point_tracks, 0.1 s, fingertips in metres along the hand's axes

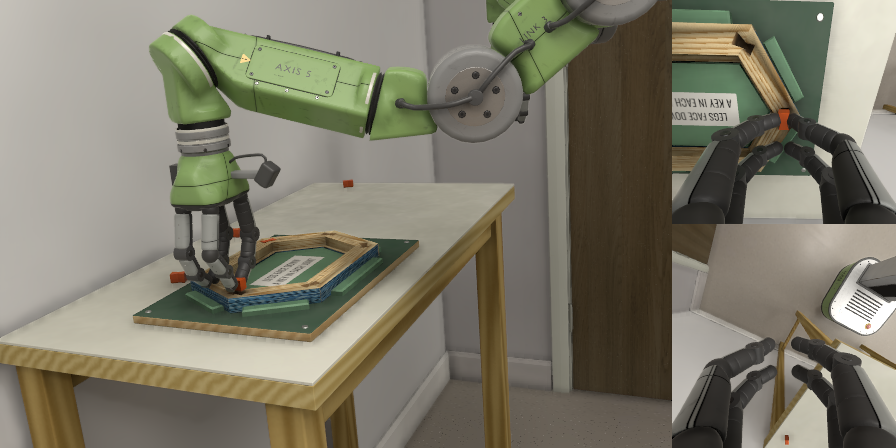R 349 -217 1536, 10 96 25, 5 25 -97, 17, tips 18 -17 147, 18 16 147, -18 16 146, -18 -17 147. L -135 61 904, 9 96 25, -43 27 -86, 5, tips 19 10 146, 18 -11 146, -18 -9 145, -18 8 145. Base. Camera 326, -9 -96 -25
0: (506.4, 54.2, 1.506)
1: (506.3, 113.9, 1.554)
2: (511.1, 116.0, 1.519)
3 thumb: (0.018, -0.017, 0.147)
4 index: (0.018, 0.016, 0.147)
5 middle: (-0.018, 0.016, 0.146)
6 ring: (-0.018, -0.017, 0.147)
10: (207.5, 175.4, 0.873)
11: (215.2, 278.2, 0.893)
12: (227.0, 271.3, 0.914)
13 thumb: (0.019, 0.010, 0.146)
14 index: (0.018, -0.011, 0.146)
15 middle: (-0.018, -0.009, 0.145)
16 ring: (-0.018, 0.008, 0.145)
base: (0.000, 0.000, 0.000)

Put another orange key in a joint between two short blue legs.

0: (506.4, 54.2, 1.506)
1: (506.3, 114.0, 1.554)
2: (511.1, 116.1, 1.519)
5 middle: (-0.018, 0.017, 0.147)
10: (207.5, 178.5, 0.874)
11: (216.4, 280.4, 0.896)
12: (225.8, 274.8, 0.913)
13 thumb: (0.019, 0.002, 0.143)
14 index: (0.018, 0.000, 0.142)
15 middle: (-0.018, 0.000, 0.142)
16 ring: (-0.018, -0.001, 0.142)
